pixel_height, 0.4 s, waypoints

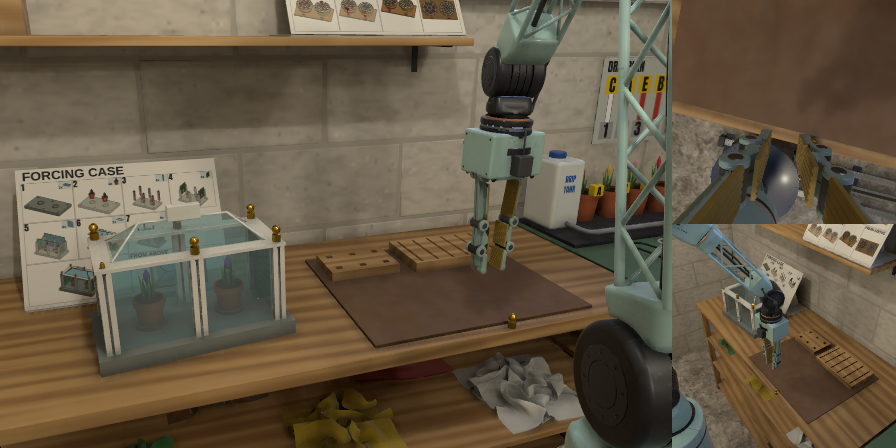R 292 402 1008, -3 100 -1, 90 3 44, 32. Camera 550, 0 32 95, 100 -1 0

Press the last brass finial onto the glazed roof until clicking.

R515292074501500496500
